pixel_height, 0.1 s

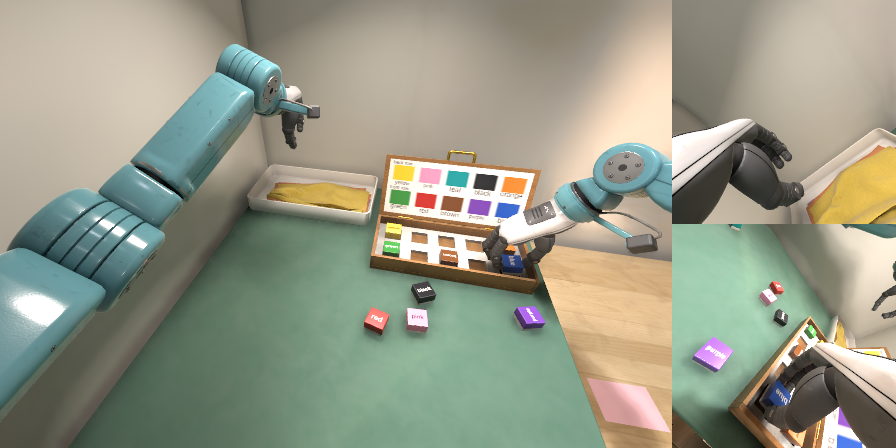R 325 417 385, 16 98 12, -97 14 19, 28, tips 15 24 124, 21 67 126, 4 67 126. L -86 267 607, 4 94 33, -10 33 -94, 33, tips 15 -23 124, 21 -71 125, 4 -71 125. Base. Head 0 40. Camera 459, 0 64 76, 100 0 0

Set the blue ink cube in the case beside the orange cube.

R510263038500500500485t500507498i500496499m500497499 L294133193500500500501t500500500i500500500m500500500 B500500500 E501500
